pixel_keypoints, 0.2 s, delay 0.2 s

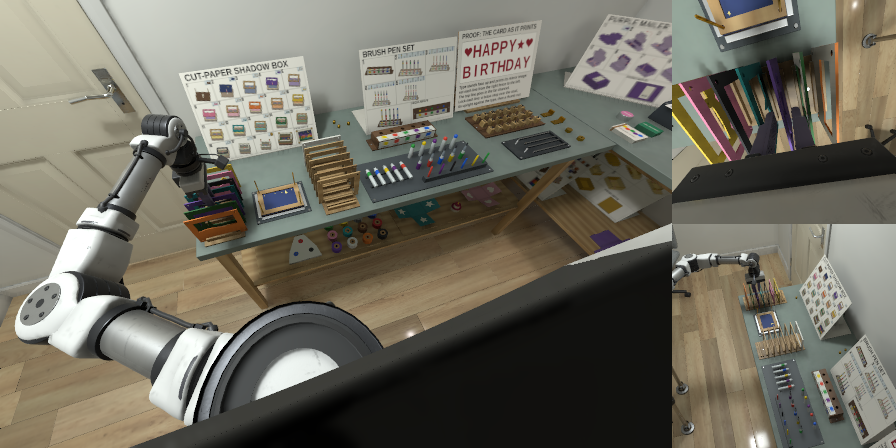R -362 -71 707, 0 56 83, 31 79 -53, 22. Base. Camera 642, 0 -57 -82

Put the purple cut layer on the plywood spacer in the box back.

R354415500374458492374466509
